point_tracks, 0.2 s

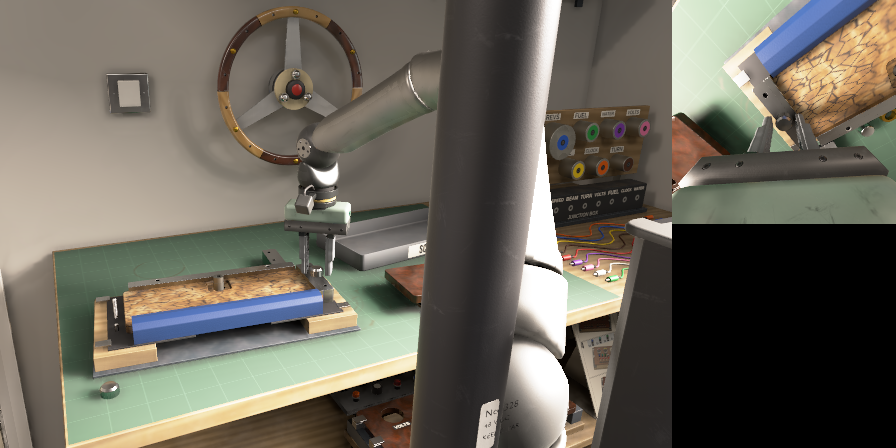R -35 78 1025, -3 95 32, -99 -7 13, 32. Base. Camera 1333, 2 -95 -32
0: (316.9, 202.9, 0.986)
1: (330.0, 267.1, 1.022)
2: (301.8, 264.7, 1.028)
base: (0.000, 0.000, 0.000)

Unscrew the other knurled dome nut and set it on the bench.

0: (317.1, 203.0, 0.986)
1: (327.9, 269.4, 1.012)
2: (304.3, 262.7, 1.038)
